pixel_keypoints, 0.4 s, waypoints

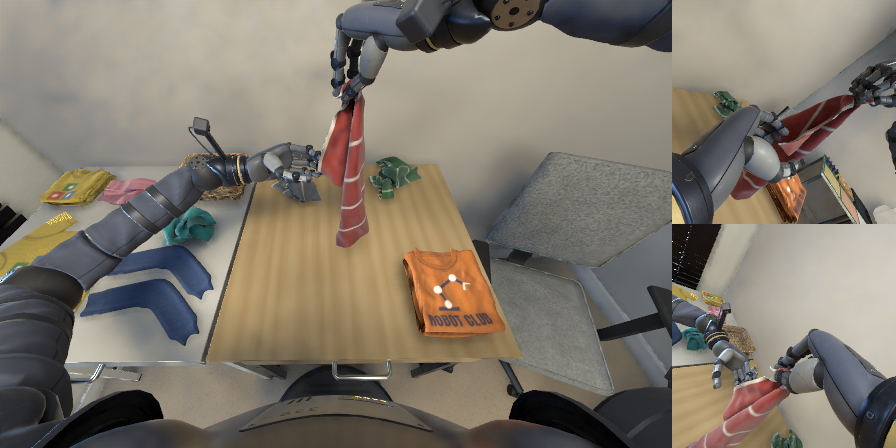R 11 -204 355, -31 33 89, -66 -75 5, 0, tips 15 39 125, 21 51 126, 7 51 126, -13 47 122, -28 49 110. L -47 -112 475, 89 38 -26, -46 70 -55, 42, tips 15 -18 124, 21 -75 125, 4 -75 125, -12 -76 122, -28 -77 110. Base. Head 0 52. Camera 1407, 0 -61 -79

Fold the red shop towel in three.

R543157500t505538479i498479489m498487493l500500500 L435393491474435487491406494t500500500i500500500m500501500 B500500500 E499500
